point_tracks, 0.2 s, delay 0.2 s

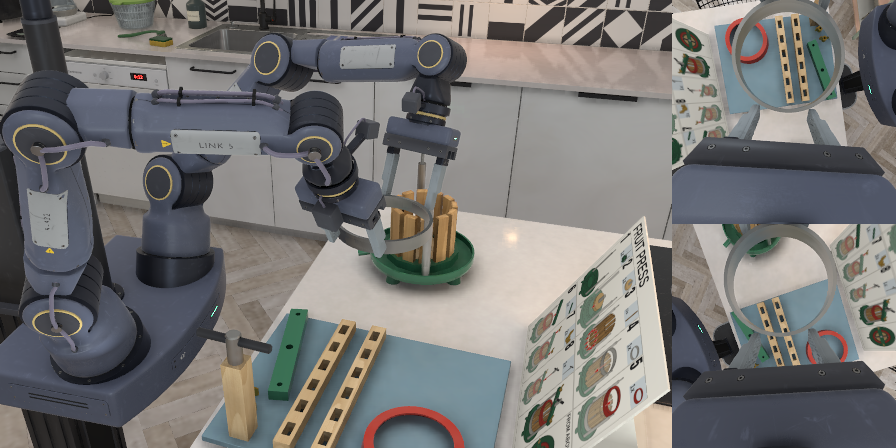R 28 23 973, 24 62 75, 84 26 -48, 68. L 117 -45 1090, -21 97 14, -84 -26 48, 68. Base. Camera 789, -1 -87 -49
0: (334.7, 184.0, 0.883)
1: (329.2, 230.7, 0.994)
2: (381.1, 247.3, 0.952)
10: (424.0, 122.6, 1.073)
11: (383.1, 189.3, 1.111)
12: (431.7, 202.1, 1.069)
base: (0.000, 0.000, 0.000)

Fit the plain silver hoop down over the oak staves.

0: (335.5, 183.2, 0.885)
1: (330.3, 229.5, 0.996)
2: (381.9, 245.9, 0.954)
10: (423.4, 122.9, 1.072)
11: (382.2, 189.5, 1.110)
12: (430.5, 202.5, 1.067)
base: (0.002, 0.018, 0.001)
